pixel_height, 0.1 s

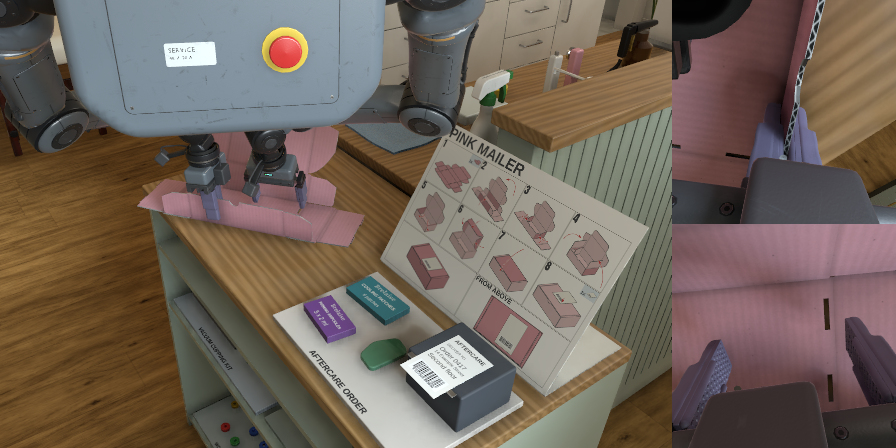R -117 760 1220, 8 94 35, 98 0 -22, 94. L -251 770 1177, 8 100 -1, -30 2 -95, 7. Base. Camera 801, 0 56 83, 100 -1 0

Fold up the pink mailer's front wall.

R282195041501484500500 L221214031500482500493 B500500500
